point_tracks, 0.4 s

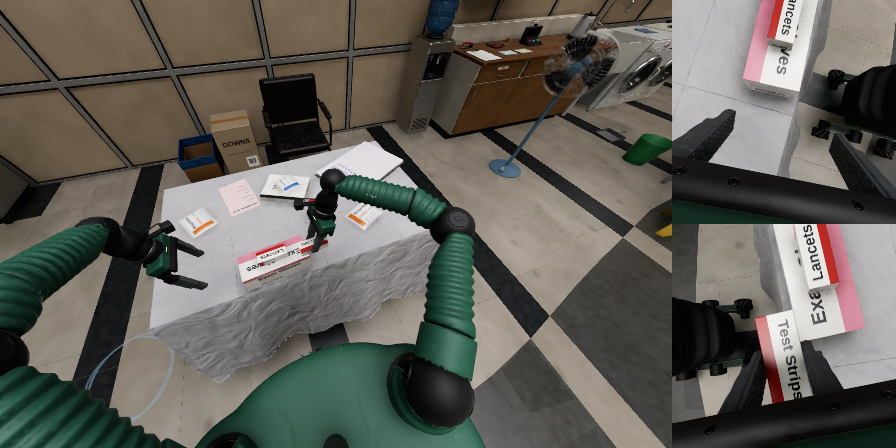R -81 68 779, -28 70 66, -42 -71 57, 40. L -421 139 693, 33 45 83, 42 72 -56, 110. Base. Camera 848, 0 -62 -79
0: (319.9, 218.0, 0.699)
1: (314.9, 249.2, 0.762)
2: (308.6, 236.1, 0.796)
10: (161.3, 254.7, 0.594)
11: (200.7, 286.2, 0.657)
12: (197.3, 251.3, 0.729)
base: (0.000, 0.000, 0.000)

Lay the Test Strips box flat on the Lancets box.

0: (290.3, 218.7, 0.708)
1: (287.3, 248.2, 0.774)
2: (283.1, 237.1, 0.802)
10: (161.2, 254.8, 0.594)
11: (200.6, 286.2, 0.657)
12: (197.3, 251.3, 0.729)
